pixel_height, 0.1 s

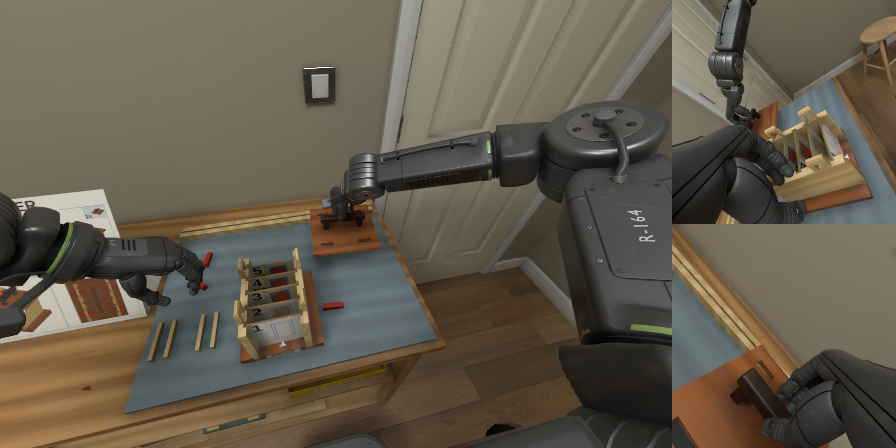R 10 427 468, 0 100 0, -36 0 93, 11, tips 15 26 104, 17 51 106, 2 48 105, -11 45 102, -24 45 92. L -231 322 185, 0 100 0, -83 0 -56, 24, tips 13 -21 104, 17 -58 106, 4 -58 105, -11 -58 102, -23 -60 92. Base. Head -12 44. Camera 564, 0 70 72, 100 0 0

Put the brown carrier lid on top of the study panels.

R338204179500495500489t500536481i499477490m502489494r501494497l500501500 L177292242500500501501t500500500i500500499m500500500r500500500l500500500
